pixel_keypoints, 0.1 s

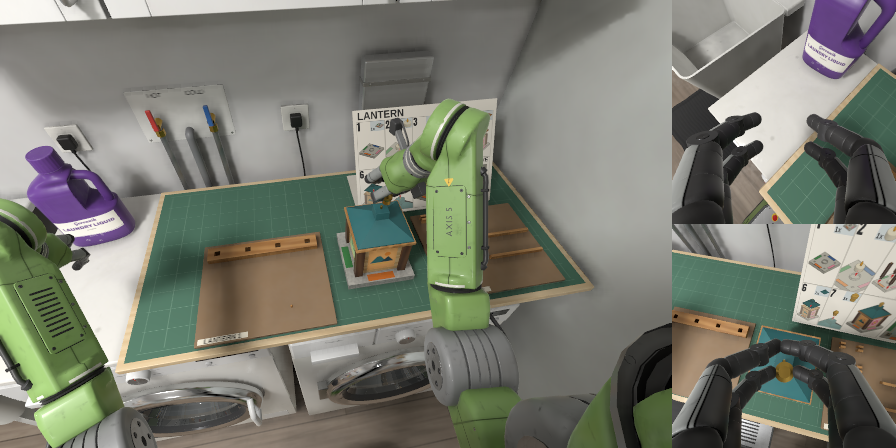R 103 -78 675, -22 17 96, 91 -31 27, 0, tips 18 -8 141, 18 3 139, -18 17 146, -18 -17 145. L -537 89 605, -46 29 84, 58 -62 54, 50, tips 18 33 146, 18 -33 146, -18 -33 147, -18 33 146. Base. Camera 714, 0 -66 -75

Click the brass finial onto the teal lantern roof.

R572419507540450503555443509t500489504i500514506m500497499r500503499 L196549500233552497199586502t501500500i500500500m500500500r500500500 B500500500
